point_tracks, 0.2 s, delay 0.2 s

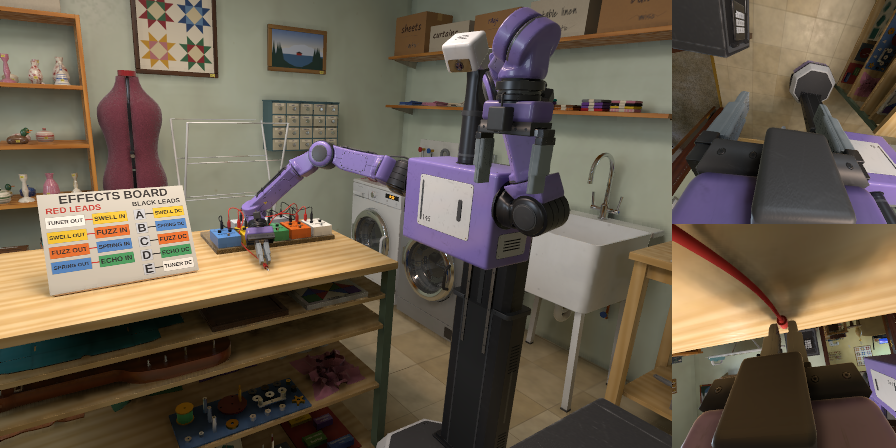R -245 124 1528, 26 83 -48, 92 -7 38, 13. L 276 -70 715, -3 96 26, -50 -24 83, 94. Base. Camera 1413, 3 -96 -26
0: (257.7, 229.7, 1.586)
1: (259.1, 259.6, 1.522)
2: (268.7, 258.6, 1.534)
10: (516.6, 102.1, 0.683)
11: (478.9, 174.1, 0.762)
12: (537.5, 185.5, 0.667)
base: (0.000, 0.000, 0.000)

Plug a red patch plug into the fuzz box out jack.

0: (257.7, 232.5, 1.589)
1: (259.2, 262.4, 1.525)
2: (268.7, 261.4, 1.537)
10: (516.7, 102.1, 0.683)
11: (478.9, 174.1, 0.762)
12: (537.6, 185.5, 0.667)
